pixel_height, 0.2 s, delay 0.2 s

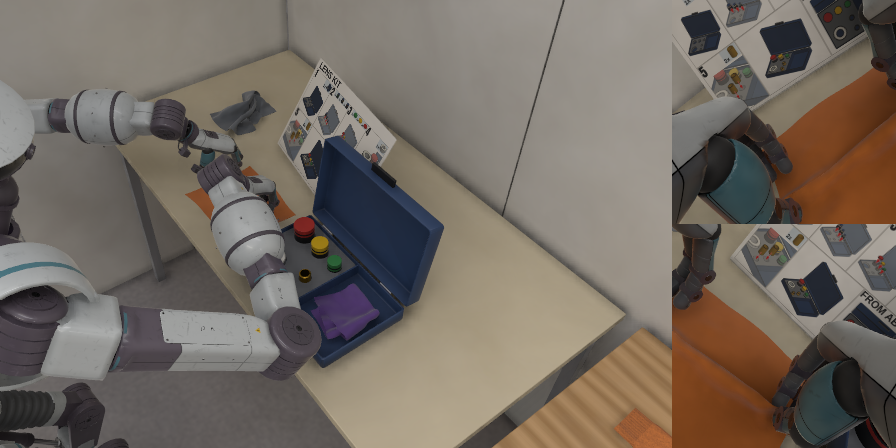R -188 1229 1223, -1 100 -1, 69 1 72, 0, tips 22 51 151, 29 69 154, 6 66 152. L -302 1225 1381, 0 100 0, -87 0 -50, 33, tips 22 -32 153, 30 -85 155, 5 -85 154. Base. Camera 1263, 1 72 70, 100 -2 0

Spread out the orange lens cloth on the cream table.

R257215034t502516494i500488495m500498499 L222174037500500500509t500505500i500496500m500496500 B500500500
